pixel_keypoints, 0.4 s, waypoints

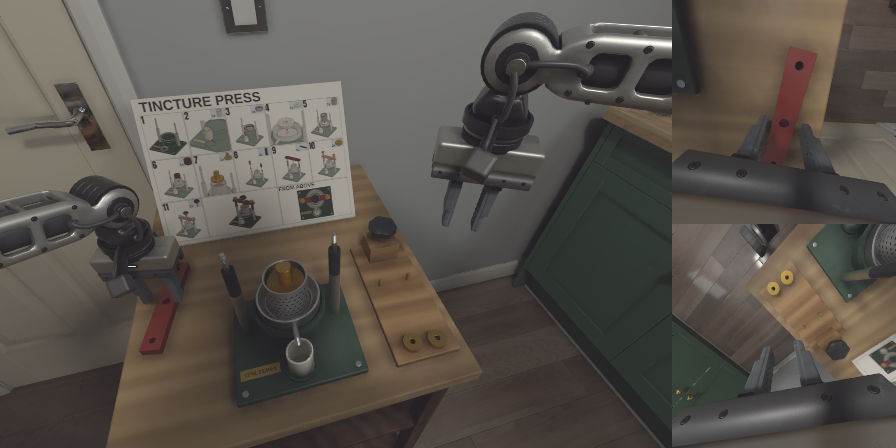R 174 -8 451, 0 73 68, -97 -18 19, 28. L -306 125 572, 0 73 68, -100 6 -6, 42. Base. Camera 1317, 0 -73 -68

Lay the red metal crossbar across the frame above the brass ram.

R651372500 L304548532 B500500500
